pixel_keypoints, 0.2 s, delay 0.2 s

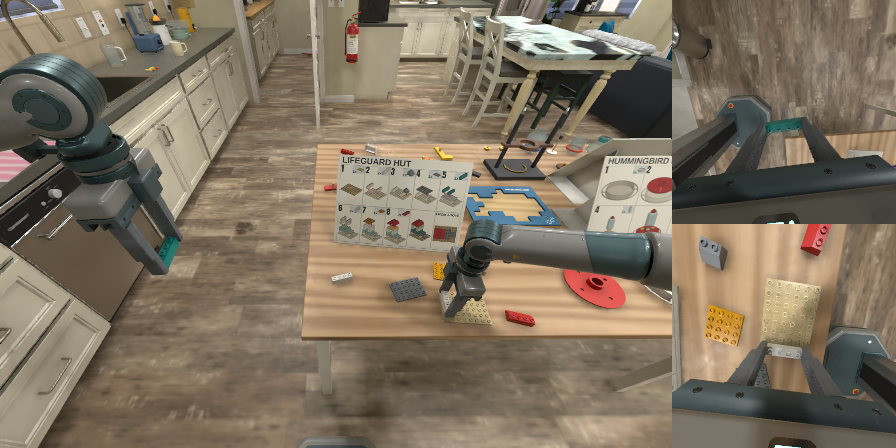R 312 216 744, 0 70 71, -7 71 -70, 63. L -299 48 466, 0 71 71, -8 -70 71, 63. Base. Head 0 45. Camera 711, 0 -71 -71

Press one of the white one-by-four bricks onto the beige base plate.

R623578503606597498612632508 L293460500338517493322564508 B500500500
